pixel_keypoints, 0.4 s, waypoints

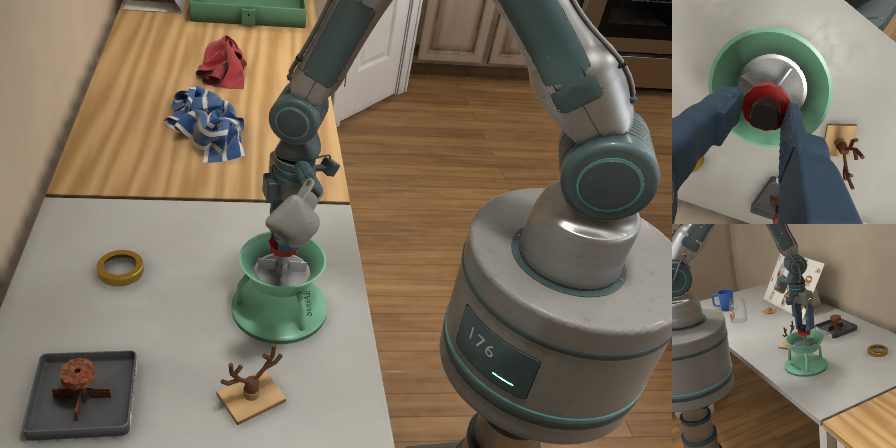R -81 30 1171, -11 78 61, 33 61 -72, 40. Base. Camera 920, 10 -79 -61

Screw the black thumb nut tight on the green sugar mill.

R462433509441514494475526523 B500500500
